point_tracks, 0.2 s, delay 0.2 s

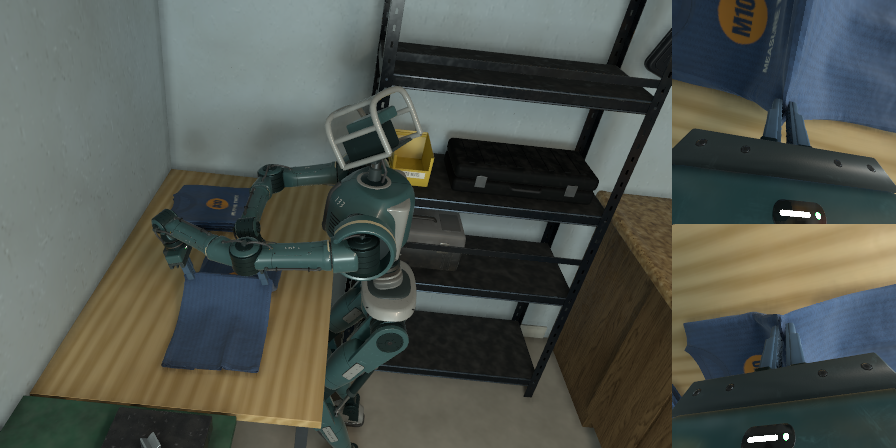R -225 175 1725, 17 78 60, -4 61 -79, 7. L -454 156 1714, 20 78 59, -3 61 -79, 8. Base. Camera 2025, 9 -83 -55
0: (254.1, 249.9, 1.653)
1: (264.4, 275.6, 1.736)
2: (263.2, 281.5, 1.714)
10: (175.7, 243.9, 1.643)
11: (189.1, 275.9, 1.703)
12: (191.2, 269.9, 1.725)
base: (0.000, 0.000, 0.000)

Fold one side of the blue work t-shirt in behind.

0: (257.9, 230.1, 1.644)
1: (266.3, 253.6, 1.736)
2: (265.8, 259.4, 1.719)
10: (176.3, 227.4, 1.619)
11: (190.7, 257.3, 1.692)
12: (192.0, 250.7, 1.712)
